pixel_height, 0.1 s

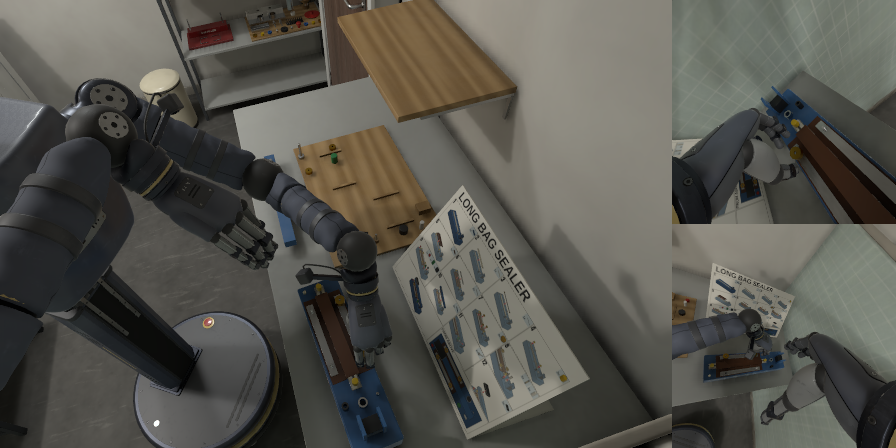R -192 493 347, 0 100 0, 95 0 -30, 96, tips 15 -12 123, 21 106 124, 4 106 125, -13 107 122, -28 104 102. L -12 815 293, 0 100 0, -14 0 99, 36, tips 15 -19 125, 23 -77 127, 6 -63 121, -10 -40 66, -21 -39 60. Camera 931, -6 80 60, 100 8 0

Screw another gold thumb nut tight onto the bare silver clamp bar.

R234238439 L361346116500500500530t500529498i495473497m499518461r500500500l500500500
